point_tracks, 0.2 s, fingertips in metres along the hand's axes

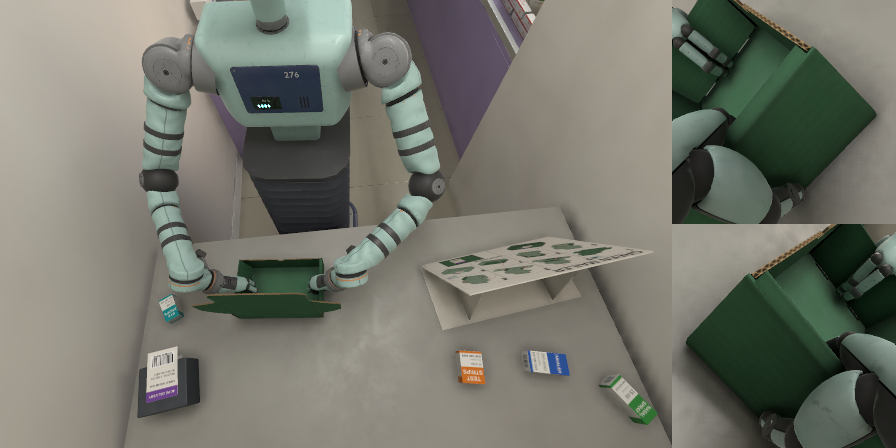R -279 198 911, -6 48 88, 100 2 6, 19, tips 14 34 101, 19 66 105, 3 66 106. L -34 192 905, 15 47 87, 99 -8 -13, 4, tips 12 -38 101, 13 -55 105, 3 -55 106. Base. Camera 1713, -4 -43 -90
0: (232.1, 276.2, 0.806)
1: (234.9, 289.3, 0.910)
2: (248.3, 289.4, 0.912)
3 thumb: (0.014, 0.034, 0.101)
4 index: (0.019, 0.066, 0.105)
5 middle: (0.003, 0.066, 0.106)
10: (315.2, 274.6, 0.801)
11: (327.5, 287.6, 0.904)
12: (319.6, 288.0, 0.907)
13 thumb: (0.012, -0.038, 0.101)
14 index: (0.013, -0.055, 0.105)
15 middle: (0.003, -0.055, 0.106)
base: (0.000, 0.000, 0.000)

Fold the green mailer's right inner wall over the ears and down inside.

0: (230.8, 276.6, 0.810)
1: (235.3, 289.7, 0.913)
2: (243.6, 289.8, 0.915)
3 thumb: (0.016, 0.051, 0.092)
4 index: (0.017, 0.039, 0.098)
5 middle: (0.003, 0.050, 0.101)
10: (317.4, 275.3, 0.804)
11: (329.3, 288.2, 0.907)
12: (322.5, 288.6, 0.910)
13 thumb: (0.017, -0.060, 0.088)
14 index: (0.017, -0.033, 0.096)
15 middle: (0.004, -0.041, 0.100)
